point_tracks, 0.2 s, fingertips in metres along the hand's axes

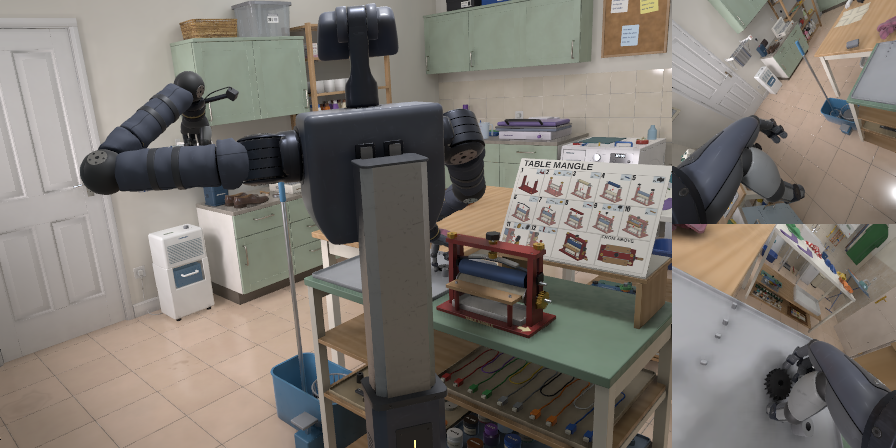R 388 148 1939, 9 96 26, 89 -19 40, 38, tips 15 11 125, 15 83 126, 7 44 74, -10 40 66, -21 39 60. L -349 -172 1468, 8 96 26, 22 24 -95, 75, tips 15 -2 125, 24 -92 125, 6 -92 126, -10 -40 66, -21 -40 59. Base. Camera 701, -8 -96 -26
0: (442.5, 232.4, 1.908)
1: (437.2, 266.4, 1.928)
2: (450.4, 262.8, 1.951)
3 thumb: (0.015, 0.011, 0.125)
4 index: (0.015, 0.083, 0.126)
5 middle: (0.007, 0.044, 0.074)
6 ring: (-0.010, 0.040, 0.066)
7 little: (-0.021, 0.039, 0.060)
10: (199.5, 114.2, 1.437)
11: (205.8, 161.6, 1.423)
12: (205.8, 157.2, 1.513)
13 thumb: (0.015, -0.002, 0.125)
14 index: (0.024, -0.092, 0.125)
15 middle: (0.006, -0.092, 0.126)
16 ring: (-0.010, -0.040, 0.066)
17 little: (-0.021, -0.040, 0.059)
base: (0.000, 0.000, 0.000)

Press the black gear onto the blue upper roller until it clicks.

0: (442.5, 232.5, 1.908)
1: (438.1, 266.2, 1.929)
2: (449.6, 263.1, 1.950)
3 thumb: (0.015, 0.015, 0.125)
4 index: (0.015, 0.078, 0.126)
10: (199.5, 114.3, 1.437)
11: (205.8, 161.7, 1.423)
12: (205.9, 157.2, 1.513)
